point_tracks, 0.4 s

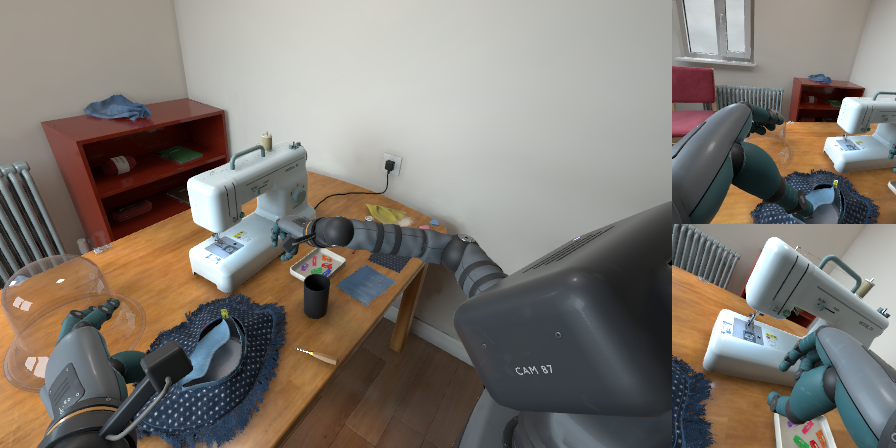R -138 63 840, -40 63 67, -53 -75 39, 17, tips 15 24 124, 15 69 125, 7 43 74, -10 40 66, -22 39 59. L -231 137 411, 4 9 100, 82 56 -8, 96, tips 15 12 123, 21 -106 124, 4 -106 125, -13 -107 122, -28 -104 102. Camera 686, 7 -84 -54
0: (294.3, 217.5, 0.760)
1: (282.5, 254.5, 0.833)
2: (275.5, 242.9, 0.847)
3: (0.015, 0.024, 0.124)
4: (0.015, 0.069, 0.125)
5: (0.007, 0.043, 0.074)
6: (-0.010, 0.040, 0.066)
7: (-0.022, 0.039, 0.059)
10: (59.7, 370.2, 0.292)
11: (181.4, 364.5, 0.406)
12: (106.6, 308.1, 0.416)
13: (0.015, 0.012, 0.123)
14: (0.021, -0.106, 0.124)
15: (0.004, -0.106, 0.125)
16: (-0.013, -0.107, 0.122)
17: (-0.028, -0.104, 0.102)

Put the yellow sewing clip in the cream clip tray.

0: (262.1, 235.7, 0.691)
1: (247.0, 277.2, 0.753)
2: (242.6, 263.8, 0.772)
5: (0.006, 0.044, 0.073)
7: (-0.021, 0.039, 0.059)
10: (59.0, 370.9, 0.291)
11: (181.0, 364.9, 0.406)
12: (106.1, 308.5, 0.415)
